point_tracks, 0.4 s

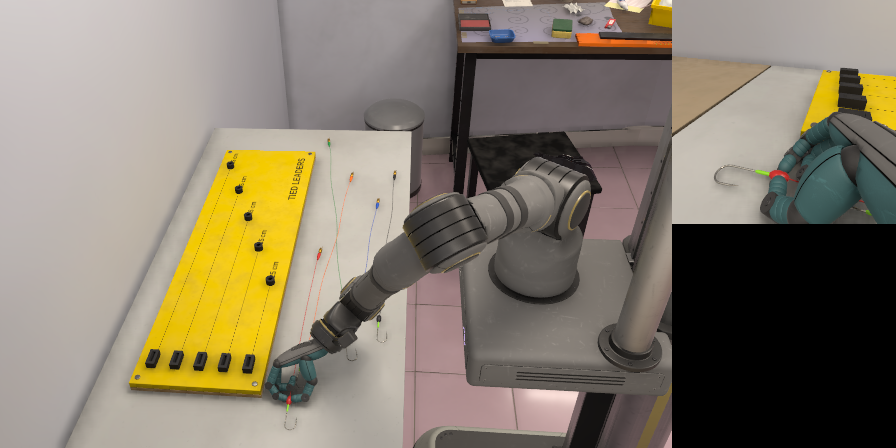R -80 302 1122, -10 99 -8, -99 -9 14, 0, tips 15 29 90, 16 47 91, 5 37 59. Base. Camera 935, -4 -78 -63
0: (294.7, 331.2, 1.132)
1: (292.9, 403.8, 1.121)
2: (281.3, 402.3, 1.123)
3: (0.015, 0.029, 0.090)
4: (0.016, 0.047, 0.091)
5: (0.005, 0.037, 0.059)
base: (0.000, 0.000, 0.000)

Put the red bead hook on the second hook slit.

0: (293.3, 320.6, 1.116)
1: (291.5, 394.1, 1.105)
2: (279.7, 392.6, 1.108)
3: (0.015, 0.032, 0.088)
4: (0.016, 0.044, 0.091)
5: (0.005, 0.037, 0.056)
